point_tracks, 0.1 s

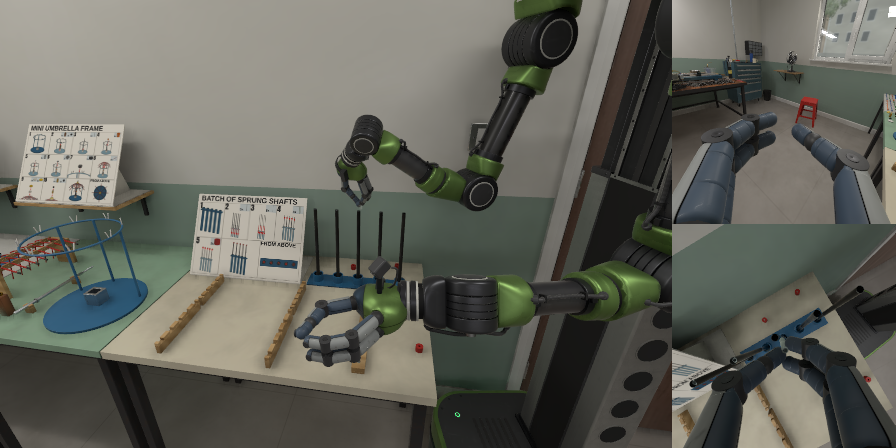R 69 -72 990, 23 72 66, 82 22 -53, 0, tips 0 -6 145, 12 10 148, -12 5 145. L -34 155 446, -87 28 -40, -48 -31 82, 16, tips 0 17 146, 12 -16 147, -12 -16 146. Base. Camera 1364, -2 -92 -40
0: (349.7, 165.8, 0.911)
1: (354.9, 198.4, 0.995)
2: (360.6, 199.6, 0.984)
3: (0.000, -0.006, 0.145)
4: (0.012, 0.010, 0.148)
5: (-0.012, 0.005, 0.145)
10: (382.1, 303.7, 0.495)
11: (304.9, 329.6, 0.461)
12: (316.0, 345.6, 0.432)
13: (0.000, 0.017, 0.146)
14: (0.012, -0.016, 0.147)
15: (-0.012, -0.016, 0.146)
base: (0.000, 0.000, 0.000)

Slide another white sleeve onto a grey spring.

0: (348.5, 167.0, 0.915)
1: (353.9, 198.6, 1.001)
2: (359.6, 199.9, 0.990)
3: (0.000, -0.002, 0.143)
4: (0.012, 0.000, 0.143)
5: (-0.012, 0.004, 0.145)
10: (382.1, 303.8, 0.495)
11: (304.8, 329.7, 0.461)
12: (316.0, 345.7, 0.431)
15: (-0.012, -0.015, 0.146)
